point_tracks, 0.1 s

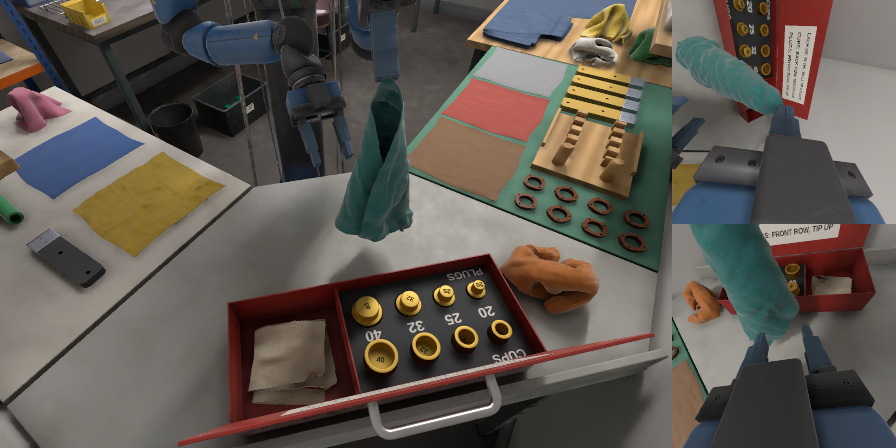R -7 -123 641, 31 95 -5, -93 29 -22, 50. L 62 -190 442, 10 99 8, -1 8 -100, 0. Base. Camera 625, -2 -64 -77
0: (310.4, 91.6, 0.647)
1: (349.1, 149.4, 0.649)
2: (312.6, 159.2, 0.633)
10: (376.2, -33.7, 0.432)
11: (386.5, 65.6, 0.432)
12: (384.4, 71.4, 0.452)
base: (0.000, 0.000, 0.000)

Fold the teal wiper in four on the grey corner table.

0: (310.4, 91.6, 0.647)
1: (349.1, 149.3, 0.649)
2: (312.6, 159.2, 0.633)
10: (376.2, -34.0, 0.432)
11: (386.5, 65.2, 0.431)
12: (384.3, 71.1, 0.452)
